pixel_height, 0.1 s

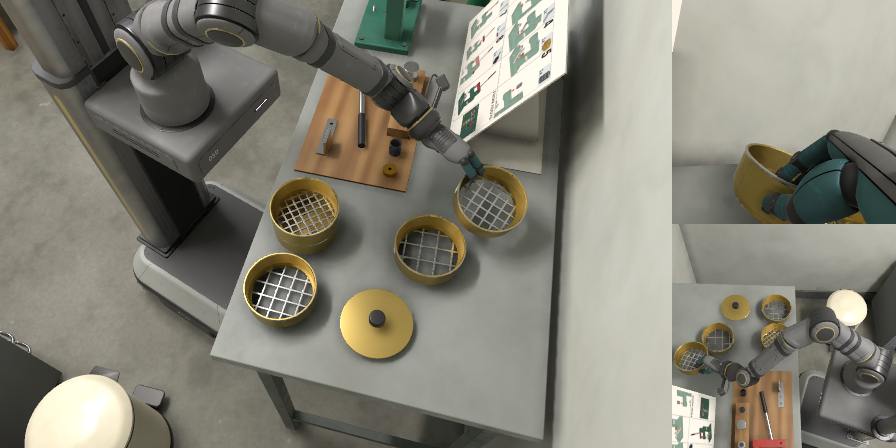R 240 795 581, 57 82 -7, 37 -34 -86, 0, tips 14 34 104, 18 47 105, 3 42 105. Base. Camera 882, -1 86 51, 100 2 0

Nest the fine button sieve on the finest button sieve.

R463158141500514500500t500513495i500491496m501495497
